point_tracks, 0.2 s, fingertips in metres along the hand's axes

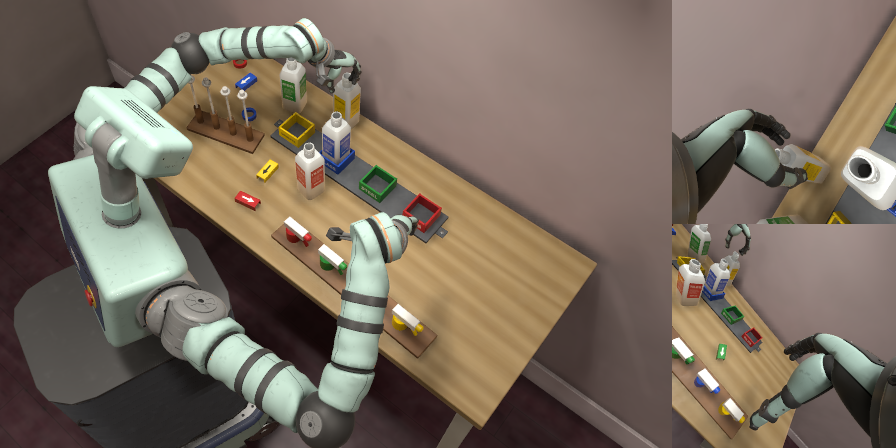R 104 44 1209, 0 52 85, 57 -70 43, 81, tips 13 -10 103, 18 89 104, 3 90 105. L 16 -333 1570, -1 52 86, -83 47 -30, 45, tips 12 -11 104, 20 -68 105, 5 -68 105. Base. Camera 1385, 0 -52 -85
0: (397.5, 211.9, 1.107)
1: (377.2, 267.2, 1.187)
2: (406.3, 227.7, 1.231)
3 thumb: (0.013, -0.010, 0.103)
4 index: (0.018, 0.089, 0.104)
5 middle: (0.003, 0.090, 0.105)
10: (342.8, 45.2, 1.468)
11: (330.2, 88.6, 1.561)
12: (352.8, 77.4, 1.580)
13 thumb: (0.012, -0.011, 0.104)
14 index: (0.020, -0.068, 0.105)
15 middle: (0.005, -0.068, 0.105)
base: (0.000, 0.000, 0.000)

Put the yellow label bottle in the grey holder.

0: (397.4, 211.9, 1.107)
1: (377.2, 267.2, 1.187)
2: (406.3, 227.7, 1.231)
10: (343.6, 40.1, 1.481)
11: (330.5, 82.0, 1.577)
12: (355.2, 73.6, 1.591)
